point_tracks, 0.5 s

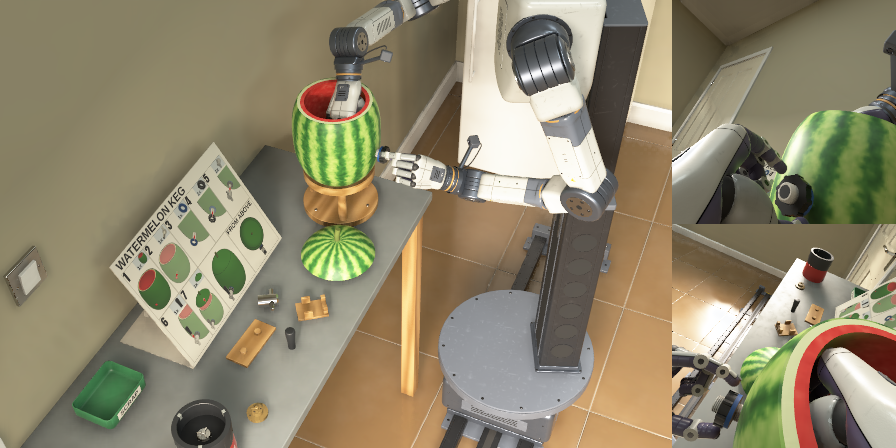R 60 -202 2134, 34 72 60, -46 69 -57, 0, tips 15 38 124, 16 54 126, 6 45 63, -10 43 56, -22 42 51. L 124 -159 2137, -91 -26 31, 31 3 95, 31, tips 15 -15 125, 15 -79 126, 6 -44 74, -10 -40 66, -21 -39 59. Base. Camera 1593, -5 -71 -70
0: (343.6, 95.5, 2.061)
1: (362.5, 134.1, 2.139)
2: (358.8, 139.5, 2.128)
3: (0.015, 0.038, 0.124)
4: (0.016, 0.054, 0.126)
5: (0.006, 0.045, 0.063)
6: (-0.010, 0.043, 0.056)
7: (-0.022, 0.042, 0.051)
10: (436.4, 167.6, 2.100)
11: (390.6, 156.2, 2.161)
12: (385.0, 154.1, 2.113)
13: (0.015, -0.015, 0.125)
14: (0.015, -0.079, 0.126)
15: (0.006, -0.044, 0.074)
16: (-0.010, -0.040, 0.066)
17: (-0.021, -0.039, 0.059)
base: (0.000, 0.000, 0.000)

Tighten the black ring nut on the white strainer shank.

0: (343.8, 95.2, 2.061)
1: (362.8, 133.8, 2.140)
2: (358.9, 139.3, 2.128)
3: (0.017, 0.051, 0.119)
4: (0.018, 0.041, 0.122)
7: (-0.021, 0.042, 0.051)
10: (436.3, 167.3, 2.101)
11: (389.6, 155.6, 2.154)
12: (385.9, 154.1, 2.122)
13: (0.015, -0.025, 0.124)
14: (0.015, -0.068, 0.125)
